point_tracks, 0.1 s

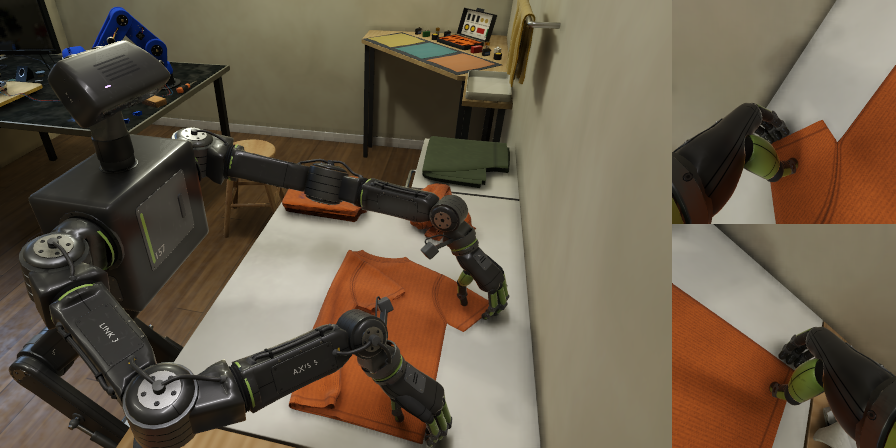R 138 339 853, -2 83 56, 96 18 -22, 38, tips 15 20 125, 21 73 125, 4 73 125, -12 73 122, -28 76 109. L 306 182 1077, 1 80 60, -76 -38 53, 38, tips 15 -20 124, 21 -73 125, 4 -74 125, -12 -74 121, -28 -76 109. Base. Camera 776, -2 -83 -56
0: (423.3, 373.3, 0.785)
1: (398.1, 414.2, 0.859)
2: (431.3, 422.9, 0.847)
3: (0.015, 0.020, 0.125)
4: (0.021, 0.073, 0.125)
5: (0.004, 0.073, 0.125)
6: (-0.012, 0.073, 0.122)
7: (-0.028, 0.076, 0.109)
10: (484.2, 264.7, 1.005)
11: (462.9, 299.8, 1.092)
12: (486.9, 312.3, 1.062)
13: (0.015, -0.020, 0.124)
14: (0.021, -0.073, 0.125)
15: (0.004, -0.074, 0.125)
16: (-0.012, -0.074, 0.121)
17: (-0.028, -0.076, 0.109)
base: (0.000, 0.000, 0.000)

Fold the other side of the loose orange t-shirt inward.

0: (423.3, 373.9, 0.786)
1: (398.0, 414.8, 0.860)
2: (431.0, 423.5, 0.847)
10: (484.0, 266.4, 1.007)
11: (462.8, 301.1, 1.094)
12: (486.8, 313.4, 1.064)
13: (0.015, -0.021, 0.124)
14: (0.021, -0.072, 0.125)
15: (0.004, -0.073, 0.126)
